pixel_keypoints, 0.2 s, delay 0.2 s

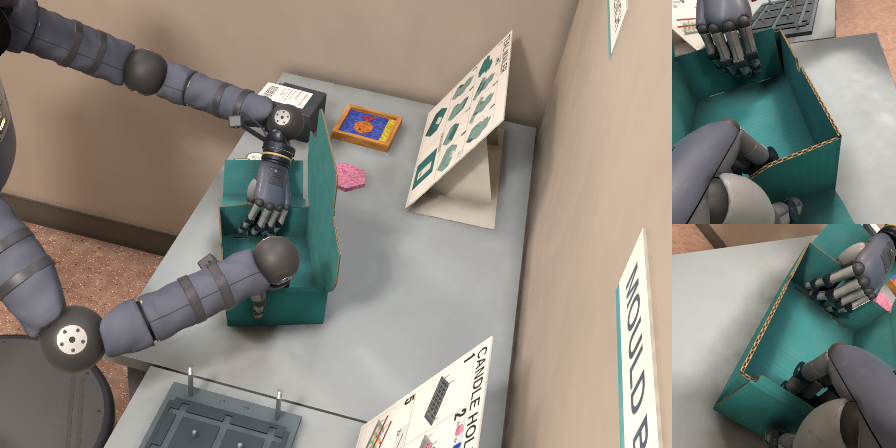R -136 146 1472, -10 80 60, -10 -60 79, 13, tips 15 35 122, 20 63 124, 4 64 124, -12 64 121, -27 63 109. L -179 5 1664, -47 77 42, -24 -57 78, 0, tips 15 -39 124, 21 -53 125, 4 -52 125, -12 -52 120, -27 -66 109. Base. Camera 1838, 11 -78 -62

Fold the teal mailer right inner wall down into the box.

R425551504422636507421624500t504526489i500482494m500491497r500496499l500498499 L437436505407502504409511504t500485495i500505498m501508495r500502499l500500500 B500500500
